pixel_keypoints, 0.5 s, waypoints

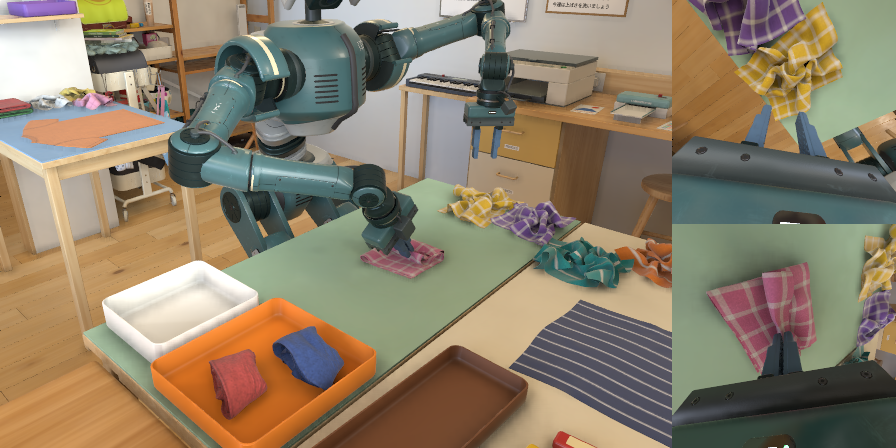R 140 51 1137, 41 56 72, 56 -77 29, 2. L 364 -174 1391, 0 91 42, -100 1 -2, 35. Base. Camera 565, -1 -91 -42

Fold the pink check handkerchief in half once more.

R545494499562555498570536500 L652320500 B500500500
